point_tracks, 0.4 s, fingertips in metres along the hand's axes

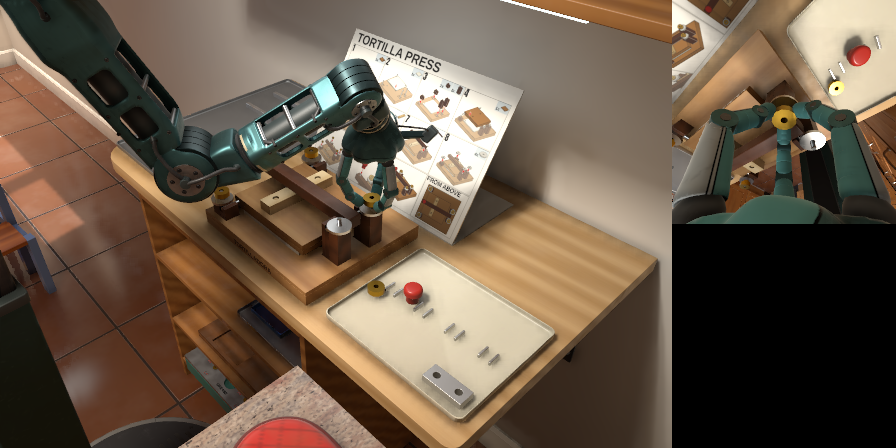R 60 -45 1032, 1 79 62, -45 55 -70, 24, tips 0 -20 152, 18 10 152, -17 10 152. Base. Camera 723, -1 -79 -61
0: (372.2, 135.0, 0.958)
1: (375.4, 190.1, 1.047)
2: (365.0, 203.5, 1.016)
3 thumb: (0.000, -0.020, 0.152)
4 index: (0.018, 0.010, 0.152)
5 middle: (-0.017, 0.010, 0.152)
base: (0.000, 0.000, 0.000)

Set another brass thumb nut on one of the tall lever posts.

0: (371.9, 135.9, 0.959)
1: (375.3, 190.9, 1.048)
2: (364.2, 204.3, 1.017)
3 thumb: (0.000, -0.021, 0.152)
4 index: (0.019, 0.010, 0.152)
5 middle: (-0.018, 0.010, 0.152)
